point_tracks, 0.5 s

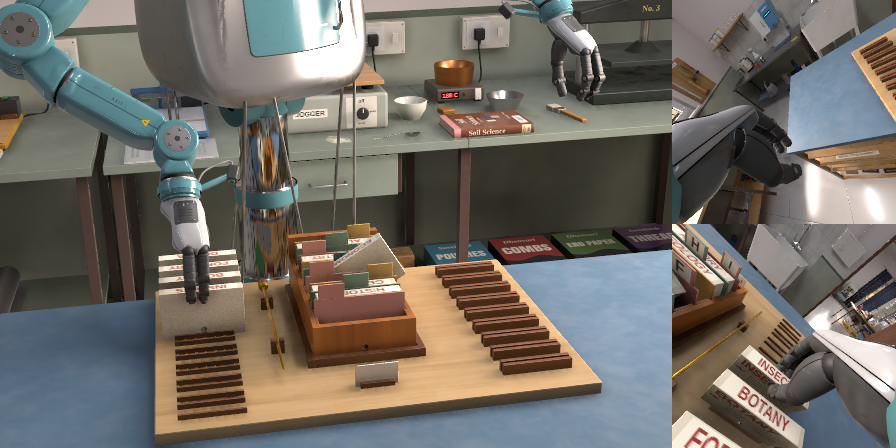R -206 99 1438, 3 93 36, 17 35 -92, 17, tips 15 30 125, 21 62 126, 4 63 126. L 434 -243 1757, 3 94 35, -63 -26 73, 29, tips 15 -25 124, 21 -69 125, 4 -69 125. Base. Camera 690, -3 -93 -36
0: (191.1, 214.1, 1.395)
1: (197.3, 283.9, 1.455)
2: (198.2, 294.2, 1.420)
3: (0.015, 0.030, 0.125)
4: (0.021, 0.062, 0.126)
5: (0.004, 0.063, 0.126)
10: (575.6, 24.4, 1.714)
11: (560.9, 88.3, 1.775)
12: (582.7, 92.5, 1.739)
13: (0.015, -0.025, 0.124)
14: (0.021, -0.069, 0.125)
15: (0.004, -0.069, 0.125)
base: (0.000, 0.000, 0.000)

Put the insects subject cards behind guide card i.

0: (191.1, 214.1, 1.395)
1: (197.5, 286.3, 1.447)
2: (198.0, 291.9, 1.428)
3: (0.020, 0.069, 0.106)
4: (0.020, 0.037, 0.114)
5: (0.004, 0.050, 0.119)
15: (0.004, -0.068, 0.125)
